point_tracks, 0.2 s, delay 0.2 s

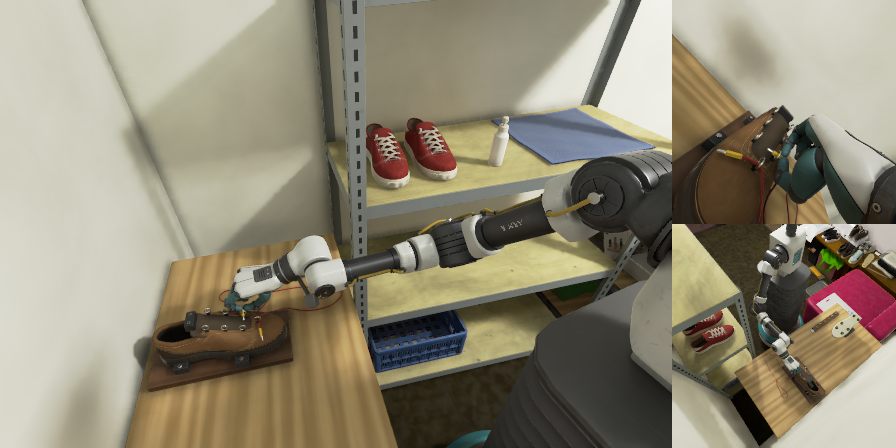R -224 200 804, -47 69 54, -83 -15 -53, 0, tips 17 37 106, 19 52 108, 6 45 65, -10 42 58, -22 41 52. Base. Camera 734, -6 -78 -62
0: (256.9, 277.5, 0.739)
1: (243.0, 308.7, 0.809)
2: (234.6, 308.6, 0.799)
3: (0.017, 0.037, 0.106)
4: (0.019, 0.052, 0.108)
5: (0.006, 0.045, 0.065)
6: (-0.010, 0.042, 0.058)
7: (-0.022, 0.041, 0.052)
base: (0.000, 0.000, 0.000)

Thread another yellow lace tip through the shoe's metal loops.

0: (256.8, 277.9, 0.738)
1: (243.5, 309.1, 0.809)
2: (233.8, 308.9, 0.797)
3: (0.017, 0.034, 0.106)
4: (0.018, 0.060, 0.108)
5: (0.006, 0.044, 0.071)
6: (-0.010, 0.041, 0.066)
7: (-0.021, 0.039, 0.059)
